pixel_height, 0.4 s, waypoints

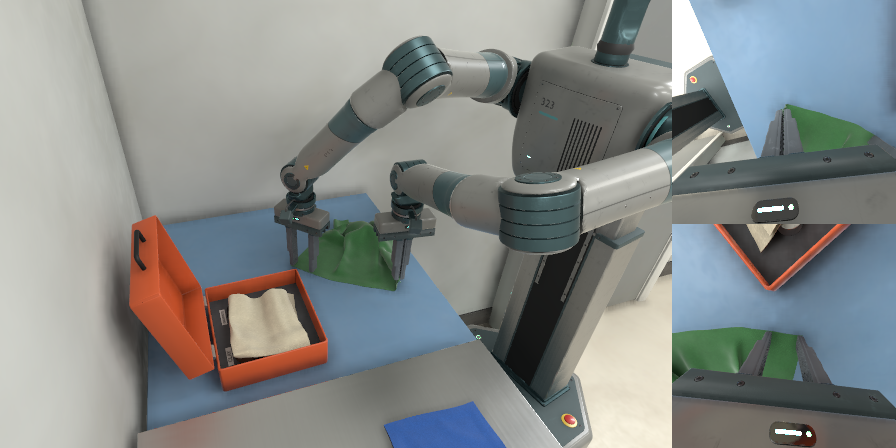R -71 733 882, 0 100 0, -89 0 46, 45. L 161 699 808, 0 100 0, -98 0 -21, 2. Base. Camera 749, 1 57 82, 100 -2 0

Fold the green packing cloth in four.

R302263012500500500499 L396272049500503500498
